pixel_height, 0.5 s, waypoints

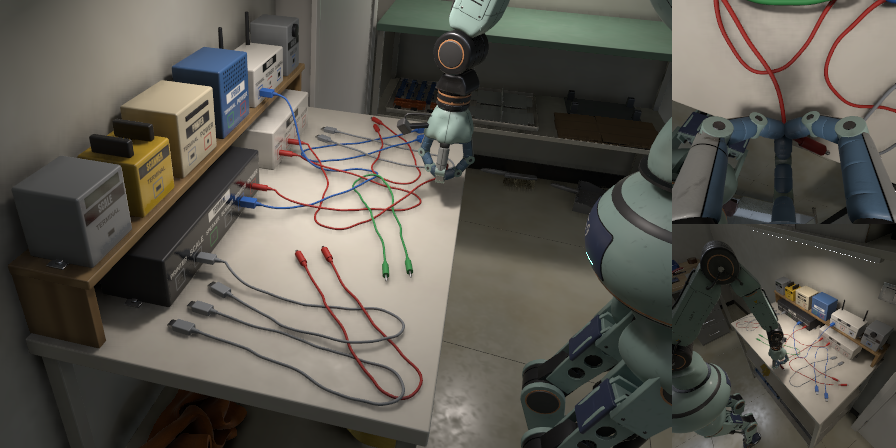R 229 533 1012, 0 100 0, 30 0 95, 0, tips 0 -8 133, 8 4 132, -7 3 132. Base. Camera 565, 2 54 84, 100 -4 0

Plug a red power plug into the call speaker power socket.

R437166058500493501525t500523478i472484467m528484466 B500500500
